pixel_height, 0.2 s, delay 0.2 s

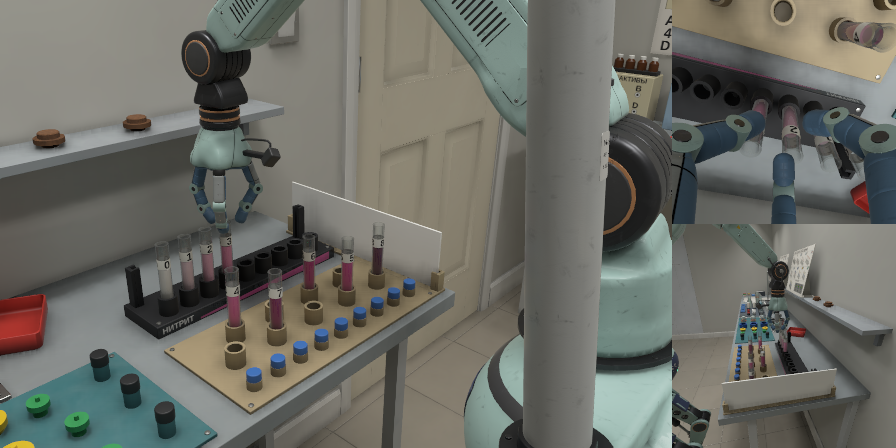R -172 386 907, -1 100 0, -84 -1 -53, 34, tips 0 -25 146, 21 12 147, -22 12 147. Base. Camera 546, 0 40 92, 100 -1 0

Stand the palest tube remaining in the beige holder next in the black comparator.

R229248145499500499500t500500500i501500500m500500500 B500500500
